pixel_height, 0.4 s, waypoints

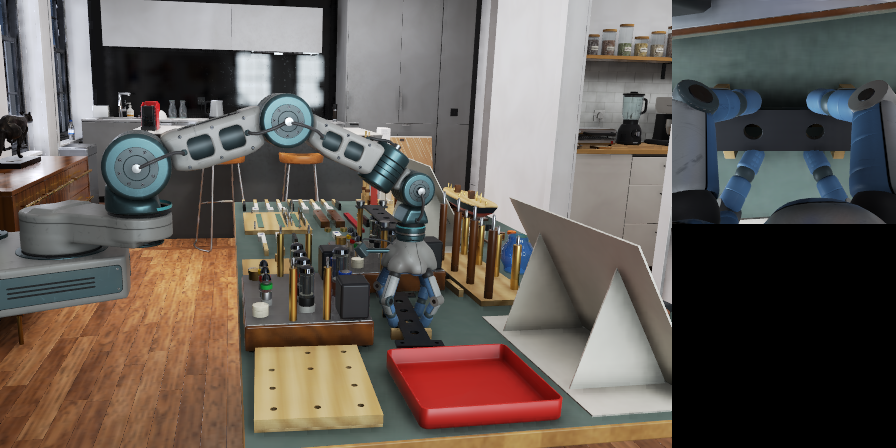R 153 441 1195, 0 100 0, 66 0 75, 66, tips 0 -42 156, 42 0 157, 0 43 157, -43 0 157. Base. Camera 470, 0 21 98, 100 -2 0

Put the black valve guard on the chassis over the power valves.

R406308040500500500485t500523492i465500485m500464484r536500485 B500500500
